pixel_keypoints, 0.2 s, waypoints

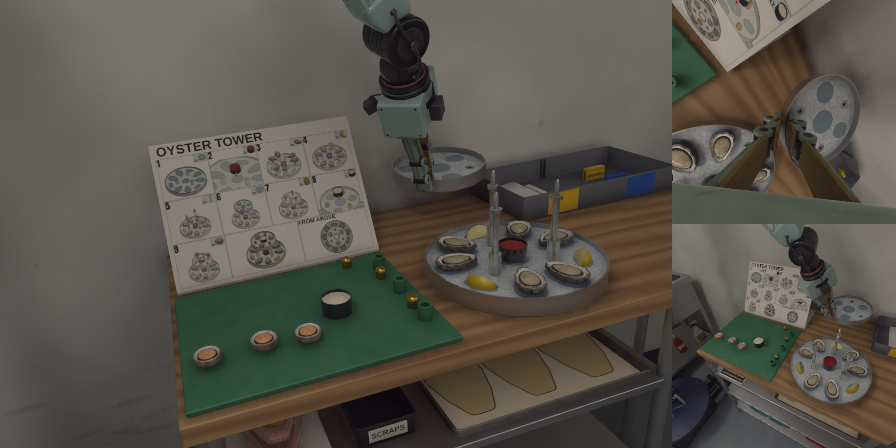R 187 -96 1155, 26 64 72, 32 -76 57, 11. Base. Camera 505, -9 -92 -38

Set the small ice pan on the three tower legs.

R577366500585435504587424498 B500500500
